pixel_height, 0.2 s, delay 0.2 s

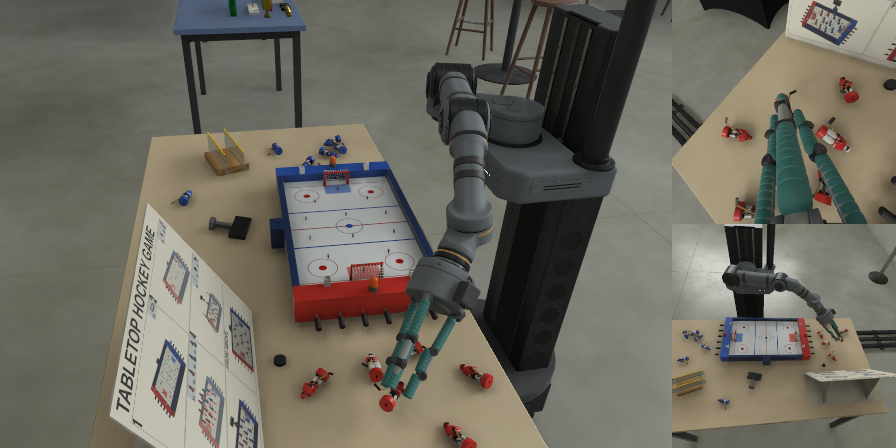R 105 681 582, -44 56 -70, -89 -38 25, 30. Base. Camera 739, 1 55 83, 100 -1 0

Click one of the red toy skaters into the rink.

R389353087496520475492 B500500500
